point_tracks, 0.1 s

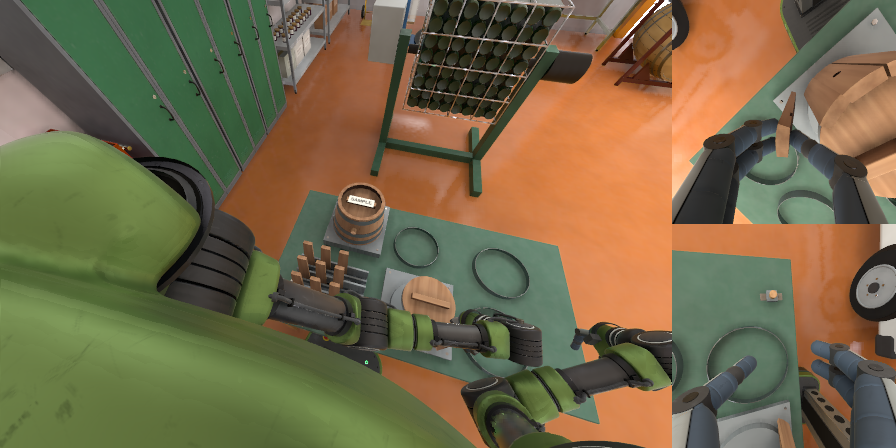R 694 383 630, 11 76 64, -26 64 -72, 59, tips 0 -39 145, 12 37 146, -12 37 146. L 395 360 705, 10 65 75, -44 -65 62, 8, tips 0 13 145, 12 -13 146, -12 -12 147. Base. Camera 1004, 0 -51 -86
0: (610.6, 341.1, 0.554)
1: (574.8, 344.9, 0.659)
2: (590.0, 375.2, 0.602)
3: (0.000, -0.039, 0.145)
4: (0.012, 0.037, 0.146)
5: (-0.012, 0.037, 0.146)
10: (474.9, 325.5, 0.615)
11: (457.2, 333.2, 0.714)
12: (464.3, 341.8, 0.696)
13: (0.000, 0.013, 0.145)
14: (0.012, -0.013, 0.146)
15: (-0.012, -0.012, 0.147)
base: (0.000, 0.000, 0.000)

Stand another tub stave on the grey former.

0: (610.2, 340.8, 0.553)
1: (574.5, 344.5, 0.658)
2: (589.7, 375.1, 0.601)
4: (0.012, 0.038, 0.146)
5: (-0.012, 0.038, 0.146)
10: (469.4, 316.9, 0.636)
11: (454.3, 326.7, 0.732)
12: (459.3, 332.4, 0.719)
13: (0.000, 0.000, 0.139)
14: (0.012, -0.004, 0.143)
15: (-0.012, 0.000, 0.143)
